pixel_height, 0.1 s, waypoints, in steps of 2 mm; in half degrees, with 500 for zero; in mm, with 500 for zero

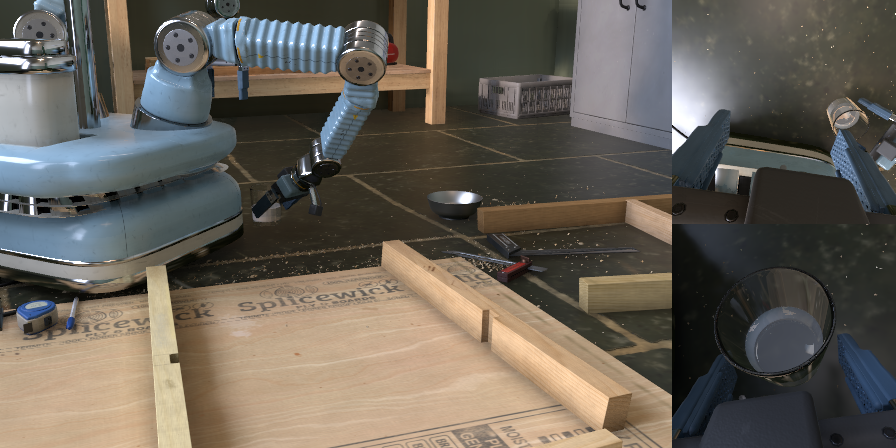R -162 478 1829, -60 64 48, 63 1 78, 94. L -286 218 1995, 0 100 0, 89 0 -46, 94. Camera 523, 0 28 96, 100 1 0

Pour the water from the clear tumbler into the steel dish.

R267210017500502500500 L225093153500500500500
